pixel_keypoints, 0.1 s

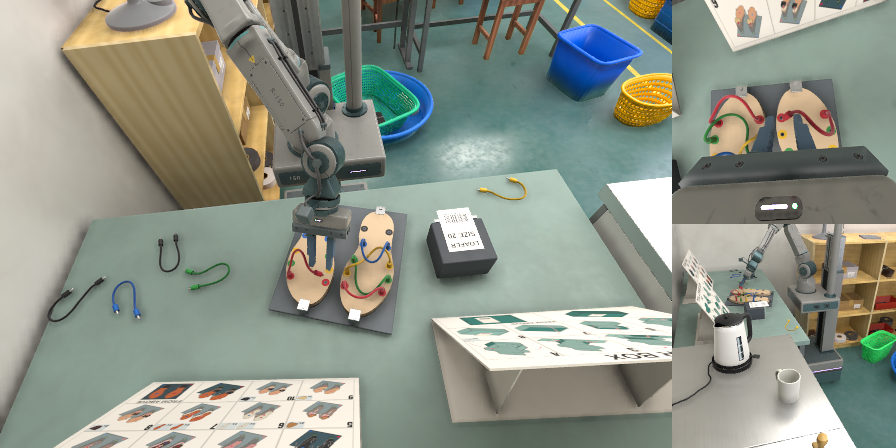R -33 80 698, -4 91 42, -97 -14 20, 27. Camera 1516, -8 -57 -82

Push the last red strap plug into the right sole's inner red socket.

R470485443485559475462553477
